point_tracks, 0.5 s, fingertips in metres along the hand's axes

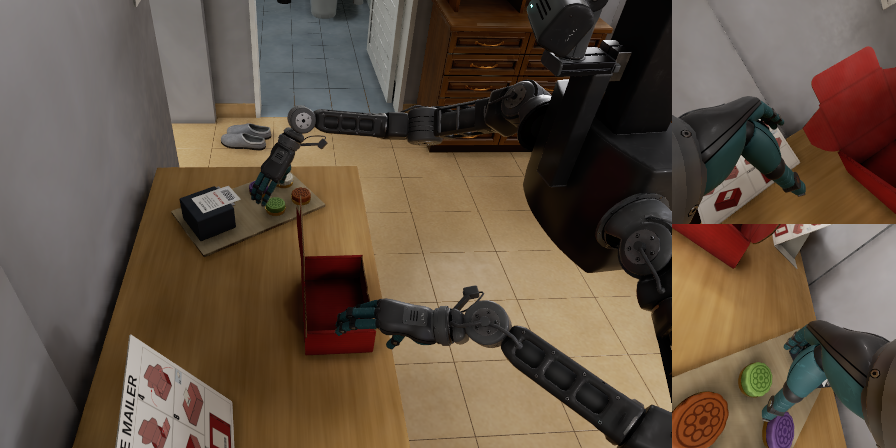R -183 -96 1513, -29 63 72, -43 59 -68, 96, tips 15 -10 124, 21 102 125, 4 104 125, -12 104 122. L 59 197 967, -55 49 68, 82 48 31, 96, tips 15 9 124, 21 -103 125, 4 -104 125, -12 -104 122. Base. Camera 1017, 5 -75 -66
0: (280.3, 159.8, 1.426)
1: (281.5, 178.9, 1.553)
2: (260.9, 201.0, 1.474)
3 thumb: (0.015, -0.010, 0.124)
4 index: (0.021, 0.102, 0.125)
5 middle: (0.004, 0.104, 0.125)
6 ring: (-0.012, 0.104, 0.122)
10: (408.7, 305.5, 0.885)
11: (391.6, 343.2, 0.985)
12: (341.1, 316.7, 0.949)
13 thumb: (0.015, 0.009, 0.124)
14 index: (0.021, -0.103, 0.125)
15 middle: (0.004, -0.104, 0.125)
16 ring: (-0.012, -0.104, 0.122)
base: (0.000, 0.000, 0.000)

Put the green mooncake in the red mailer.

0: (280.3, 159.8, 1.426)
1: (279.3, 181.3, 1.544)
2: (263.3, 198.4, 1.482)
3 thumb: (0.015, 0.004, 0.124)
4 index: (0.021, 0.089, 0.125)
5 middle: (0.003, 0.092, 0.125)
6 ring: (-0.012, 0.088, 0.122)
10: (408.7, 305.5, 0.885)
11: (381.1, 337.6, 0.978)
12: (352.3, 322.6, 0.957)
13 thumb: (0.015, -0.019, 0.124)
14 index: (0.021, -0.078, 0.125)
15 middle: (0.004, -0.078, 0.125)
16 ring: (-0.012, -0.080, 0.122)
